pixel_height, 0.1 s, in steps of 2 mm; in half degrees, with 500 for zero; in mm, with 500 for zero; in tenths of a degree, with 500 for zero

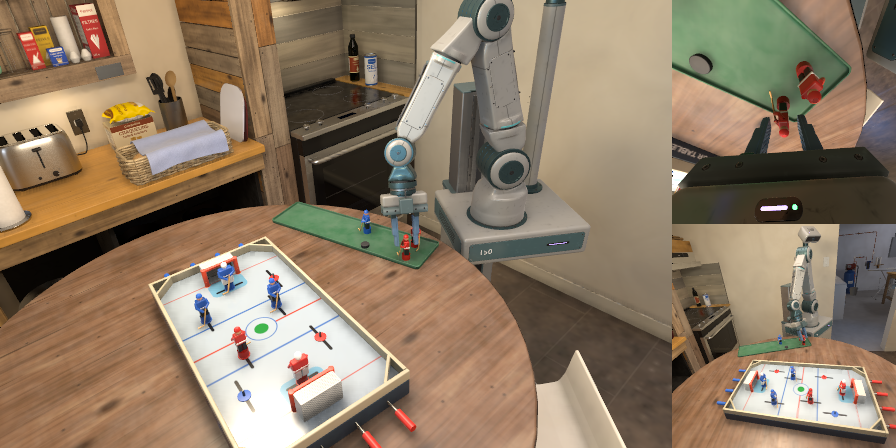R 124 656 963, 1 94 -34, 100 0 5, 38. Base. Camera 1677, -4 52 85, 100 8 0

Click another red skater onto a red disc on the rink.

R405239510500500500462 B500500500
